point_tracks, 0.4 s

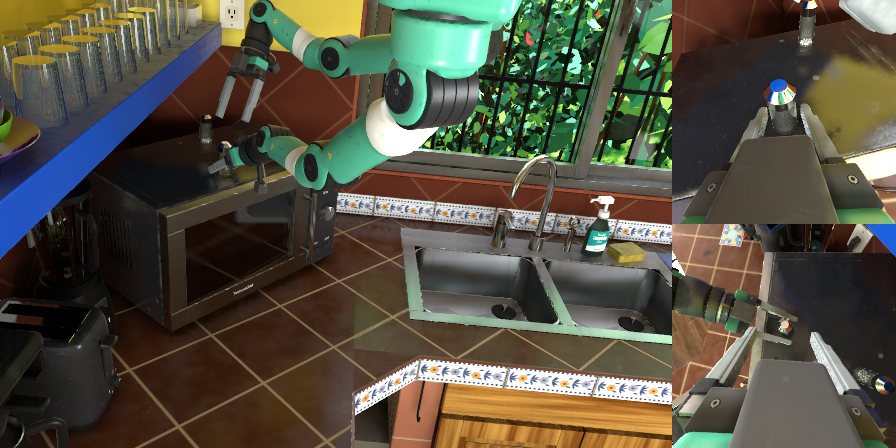R -238 -255 1448, -30 95 -6, -77 -21 61, 80. L -266 -136 1482, -58 14 80, 77 -23 60, 48. Base. Camera 908, 9 -88 -46
0: (248.5, 64.8, 1.455)
1: (247.0, 115.4, 1.418)
2: (218.2, 111.0, 1.479)
10: (246.3, 154.0, 1.385)
11: (235.2, 163.2, 1.502)
12: (209.9, 168.2, 1.461)
base: (0.000, 0.000, 0.000)

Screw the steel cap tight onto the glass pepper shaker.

0: (248.5, 64.7, 1.455)
1: (247.0, 115.4, 1.418)
2: (218.2, 110.9, 1.479)
10: (247.2, 153.9, 1.383)
11: (236.9, 162.8, 1.501)
12: (209.6, 168.1, 1.457)
